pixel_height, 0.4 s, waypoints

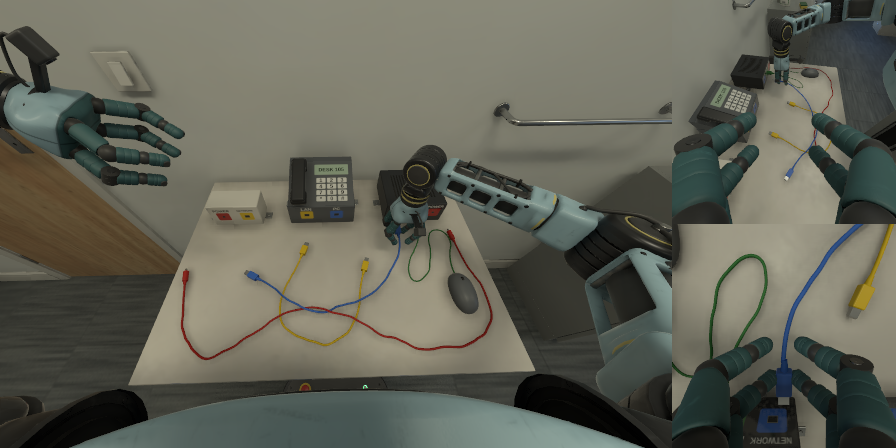R 174 507 341, -1 100 -6, -100 -1 -5, 19, tips 19 -18 131, 19 17 131, -19 13 131, -19 -13 131. L -249 200 275, 81 57 12, 16 -2 -99, 51, tips 19 33 131, 19 -34 131, -19 -34 131, -19 34 131. Base. Head -2 53. Camera 571, 0 80 60, 100 0 0

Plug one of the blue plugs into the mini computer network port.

R402232052496500499501i500500500m500450448r500549448 L163154372500500500501t500500500i500500500m500500500r500500500 B500500500 E499499
